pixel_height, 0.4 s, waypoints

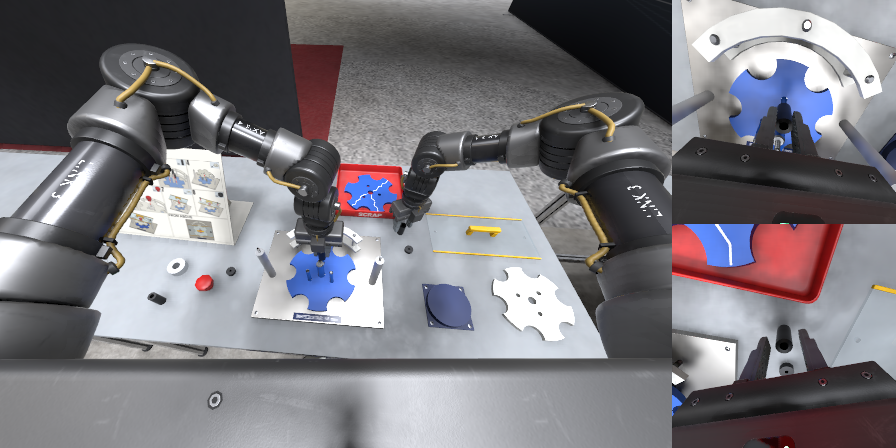R 223 610 432, 0 100 0, 94 0 35, 40. L -39 542 295, -1 100 0, 100 1 -8, 21. Base. Head 0 54. Camera 639, 0 81 58, 100 0 0

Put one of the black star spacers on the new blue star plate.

R401226020 L321253087500500500480 B500500500
